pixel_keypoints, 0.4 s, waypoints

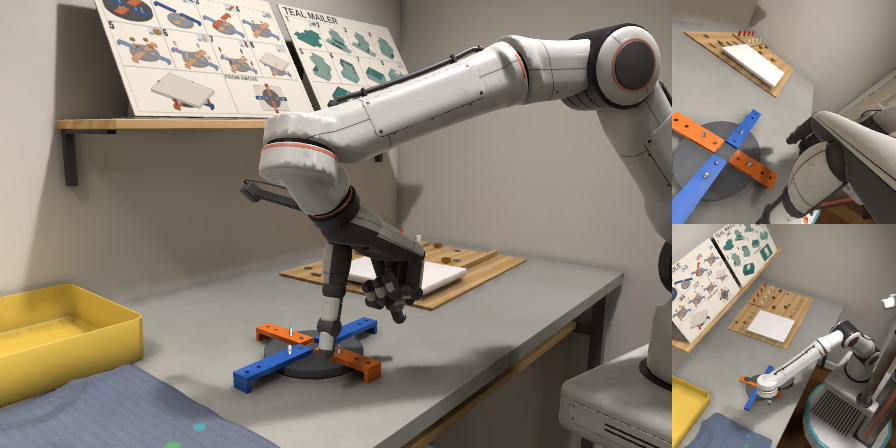R 43 147 779, 3 98 19, 68 -16 71, 97, tips 21 -15 175, 22 145 177, 9 62 105, -14 57 94, -30 56 84. Base. Camera 358, 0 -98 -18

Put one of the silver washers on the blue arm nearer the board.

R519524516502661533546620522t500508502i500492501m500500501r500500500l500500501 B500500500
